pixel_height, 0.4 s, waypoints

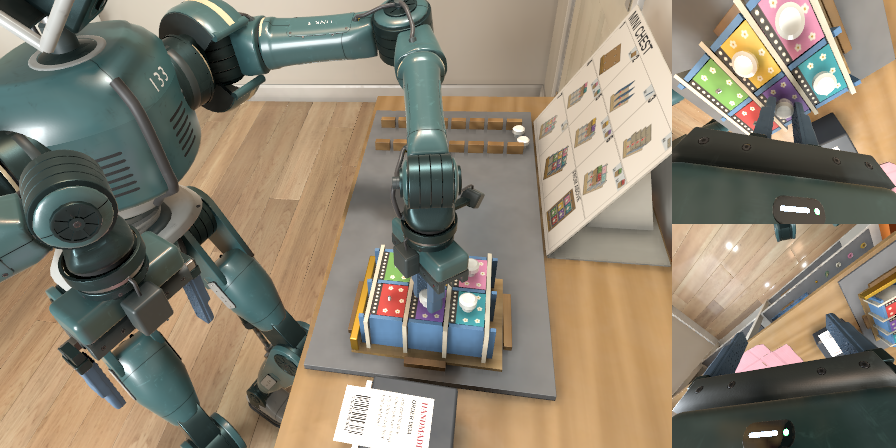R -236 449 312, 0 100 0, 60 0 80, 110. L 62 604 483, -1 100 -1, 45 0 -89, 24. Base. Camera 706, -8 68 73, 99 11 0

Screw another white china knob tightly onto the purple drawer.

R159350257 L427295101499610498490 B500500500
